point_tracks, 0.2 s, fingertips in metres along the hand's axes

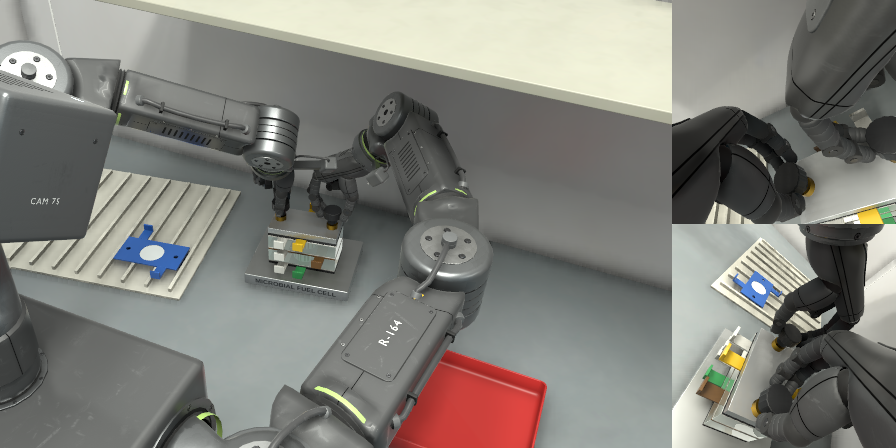R -5 -20 1074, -4 79 61, -91 -28 30, 24, tips 15 20 105, 21 56 106, 5 56 105, -8 34 48, -18 33 44. L -85 -34 1086, -4 78 62, 6 62 -78, 24, tips 9 -20 104, 20 -56 105, 5 -56 105, -8 -33 48, -18 -34 43. Base. Camera 1575, 4 -78 -62
0: (334.8, 143.7, 1.000)
1: (344.7, 213.9, 1.067)
2: (318.8, 206.1, 1.081)
3 thumb: (0.015, 0.020, 0.105)
4 index: (0.021, 0.056, 0.106)
5 middle: (0.005, 0.056, 0.105)
6 ring: (-0.008, 0.034, 0.048)
7 little: (-0.018, 0.033, 0.044)
10: (280.5, 135.4, 1.011)
11: (280.9, 209.6, 1.069)
12: (280.9, 192.8, 1.103)
13 thumb: (0.009, -0.020, 0.104)
14 index: (0.020, -0.056, 0.105)
15 middle: (0.005, -0.056, 0.105)
16 ring: (-0.008, -0.033, 0.048)
17 little: (-0.018, -0.034, 0.043)
base: (0.000, 0.000, 0.000)

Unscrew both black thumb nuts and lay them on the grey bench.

0: (335.4, 143.8, 1.000)
1: (342.2, 217.6, 1.059)
2: (322.9, 202.8, 1.088)
3 thumb: (0.014, 0.018, 0.105)
4 index: (0.020, 0.059, 0.106)
5 middle: (0.005, 0.059, 0.105)
10: (281.0, 135.4, 1.011)
11: (274.7, 209.2, 1.069)
12: (288.0, 193.3, 1.103)
13 thumb: (0.010, -0.020, 0.104)
14 index: (0.020, -0.058, 0.105)
15 middle: (0.005, -0.057, 0.105)
